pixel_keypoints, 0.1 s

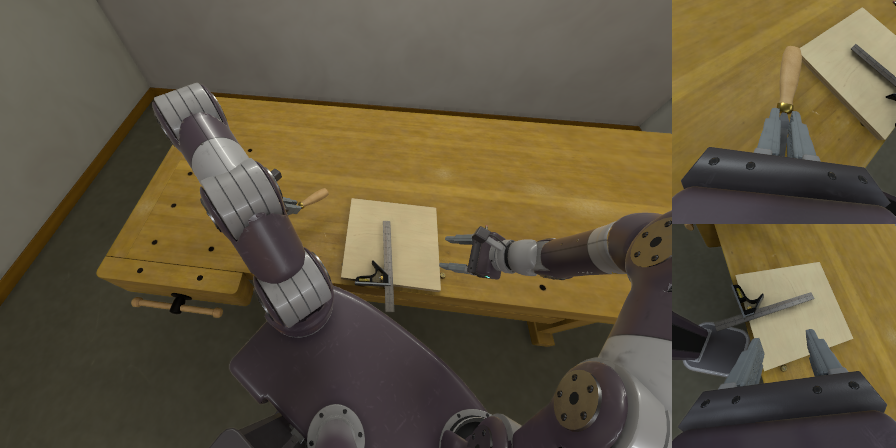R 288 74 698, -51 4 86, 30 -93 22, 60. L -132 -54 871, 56 5 82, 55 73 -42, 15. Camera 837, 0 -51 -86

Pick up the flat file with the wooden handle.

R659544505607563500615520505 L444468490475484486473476480
